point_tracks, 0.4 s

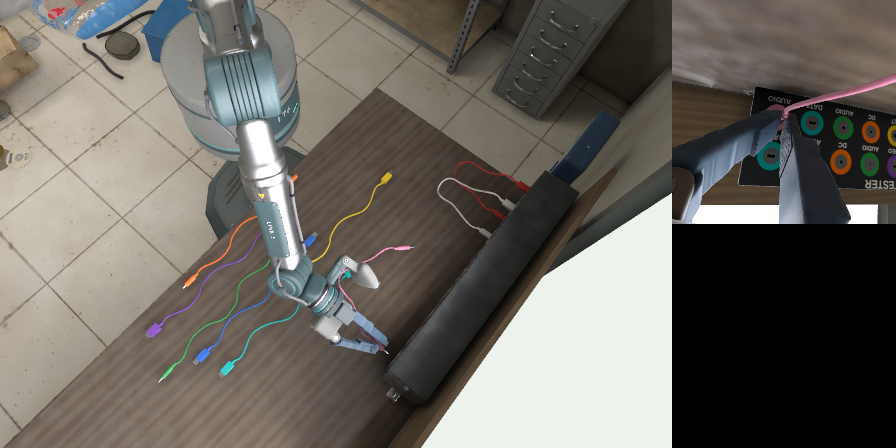R 92 253 988, 74 62 25, 59 -78 20, 7. Base. Camera 1067, 1 -38 -92
0: (336.5, 309.1, 0.958)
1: (374.6, 346.3, 0.985)
2: (381.6, 335.9, 0.991)
base: (0.000, 0.000, 0.000)

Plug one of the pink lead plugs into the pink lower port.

0: (339.9, 311.9, 0.956)
1: (378.0, 349.3, 0.983)
2: (385.0, 338.9, 0.988)
